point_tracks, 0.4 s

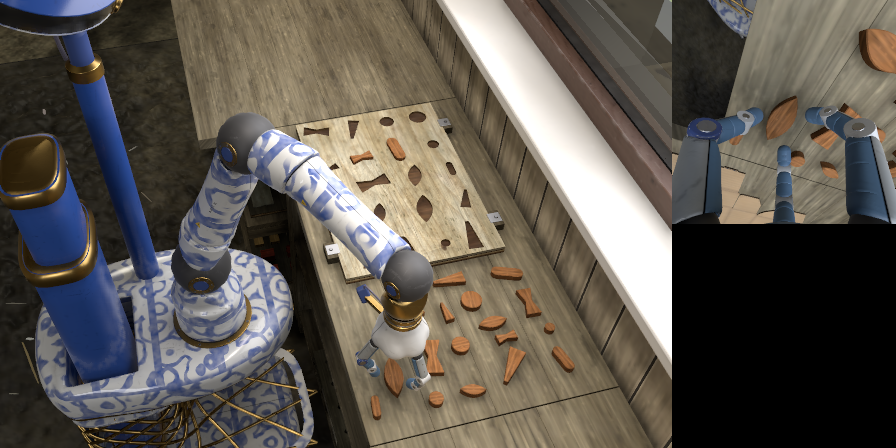R 102 240 1266, 0 66 75, 99 -12 11, 55, tips 0 -35 146, 31 18 146, -31 18 146. Base. Camera 1943, 0 -66 -75
0: (400.2, 326.3, 1.176)
1: (373.5, 369.3, 1.262)
2: (417.2, 362.8, 1.270)
3: (0.000, -0.035, 0.146)
4: (0.031, 0.018, 0.146)
5: (-0.031, 0.018, 0.146)
base: (0.000, 0.000, 0.000)

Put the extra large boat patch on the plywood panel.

0: (400.0, 327.7, 1.177)
1: (373.4, 370.2, 1.264)
2: (417.1, 364.3, 1.271)
5: (-0.030, 0.017, 0.146)
